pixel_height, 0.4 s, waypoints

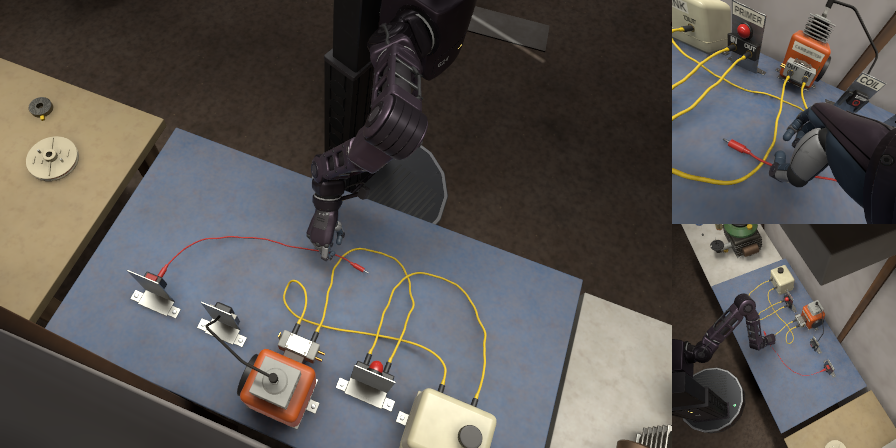R 25 1140 459, 30 94 -16, -46 0 -89, 9, tips 14 24 90, 15 54 91, 5 37 62, -8 34 56, -18 33 50. Base. Camera 1197, 2 91 42, 100 -2 0

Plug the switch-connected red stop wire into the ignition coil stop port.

R344256036496500492501t500500500i500500500m501500501r500500500l500500500 B500500500
